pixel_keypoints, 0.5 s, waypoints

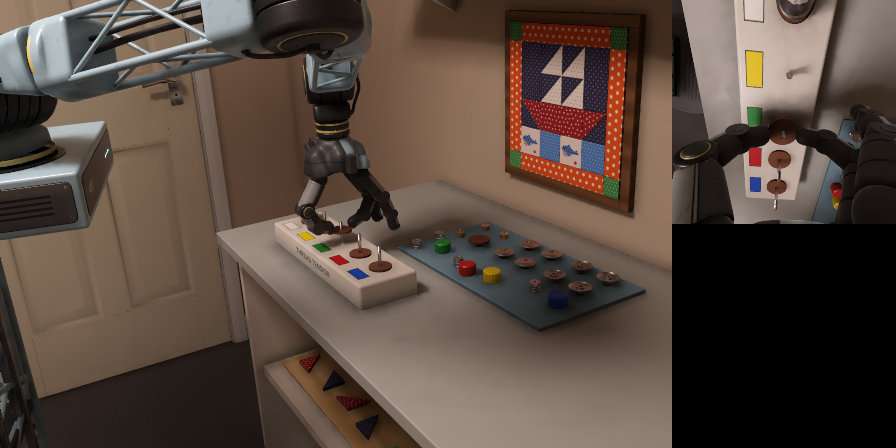R 11 8 1326, 9 93 35, 88 -24 42, 30, tips 0 -29 158, 30 95 176, 0 24 161, -30 95 176. Base. Camera 541, -8 -93 -35

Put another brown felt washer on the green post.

R500422503497517505513510501t500506498i500499500m500490495r500499500 B500500500
